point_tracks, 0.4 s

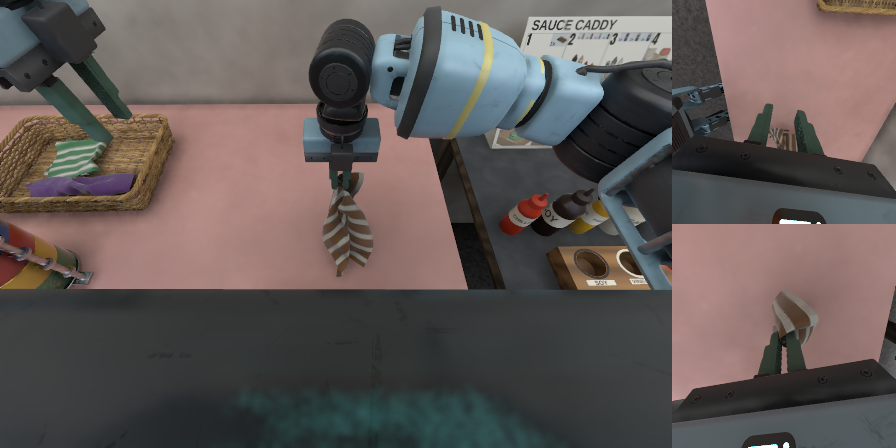R 7 -78 485, -1 50 86, 100 0 1, 9. L -275 -125 318, 0 50 87, 16 -85 49, 31. Base. Head 0 60. Camera 1355, 0 -50 -87
0: (340.6, 126.9, 0.381)
1: (331.2, 180.4, 0.485)
2: (346.8, 180.4, 0.485)
10: (-3.8, -6.0, 0.214)
11: (118.9, 105.2, 0.331)
12: (93.6, 133.4, 0.305)
base: (0.000, 0.000, 0.000)
head: (0.002, 1.048)

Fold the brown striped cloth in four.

0: (339.4, 129.1, 0.430)
1: (331.6, 177.1, 0.534)
2: (344.7, 177.1, 0.534)
10: (-3.3, -5.5, 0.215)
11: (119.1, 105.4, 0.331)
12: (93.9, 133.5, 0.306)
